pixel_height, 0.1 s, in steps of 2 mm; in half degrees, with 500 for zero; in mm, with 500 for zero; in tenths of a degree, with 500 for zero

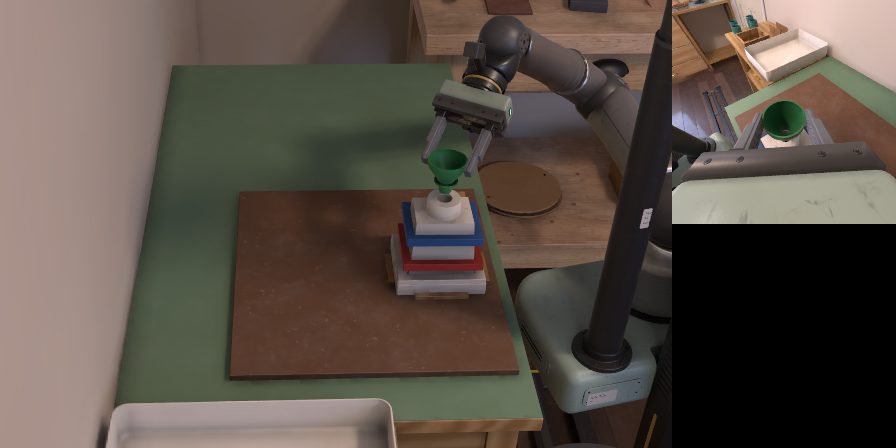R 182 861 1267, -41 51 -76, -88 -1 47, 58. Base. Camera 1904, 1 61 79, 100 -2 0

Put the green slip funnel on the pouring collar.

R448164518500500501497 B500500500
